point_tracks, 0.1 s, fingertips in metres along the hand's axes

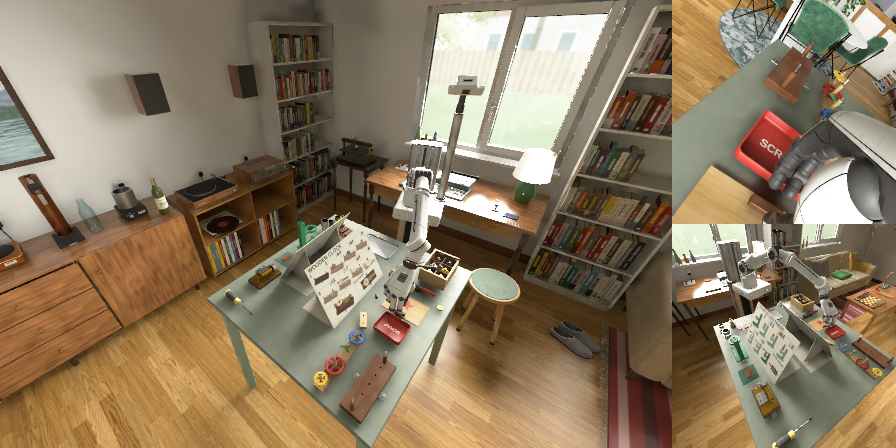R 292 370 1257, 4 81 59, -65 47 -60, 25, tips 21 43 177, 34 90 178, 9 90 177, -14 57 94, -30 56 85. Base. Camera 1064, -1 -83 -56
0: (402.6, 287.6, 1.186)
1: (402.5, 302.3, 1.270)
2: (397.4, 308.8, 1.243)
3 thumb: (0.021, 0.043, 0.177)
4 index: (0.034, 0.090, 0.178)
5 middle: (0.009, 0.090, 0.177)
6 ring: (-0.014, 0.057, 0.094)
7 little: (-0.030, 0.056, 0.085)
base: (0.000, 0.000, 0.000)

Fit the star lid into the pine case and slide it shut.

0: (402.3, 290.3, 1.195)
1: (402.2, 304.8, 1.279)
2: (397.1, 311.3, 1.252)
3 thumb: (0.021, 0.043, 0.176)
5 middle: (0.009, 0.090, 0.178)
6 ring: (-0.014, 0.057, 0.093)
7 little: (-0.029, 0.056, 0.085)
